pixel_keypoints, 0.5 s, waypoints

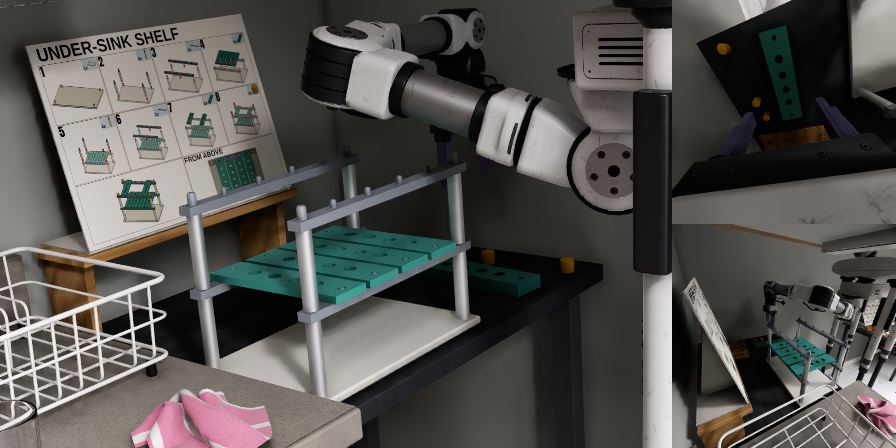R 206 -79 1701, 9 96 26, -71 24 -66, 84. Base. Camera 1406, -9 -96 -25

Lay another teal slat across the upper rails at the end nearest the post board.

R629421518654518517613542518 B500500500
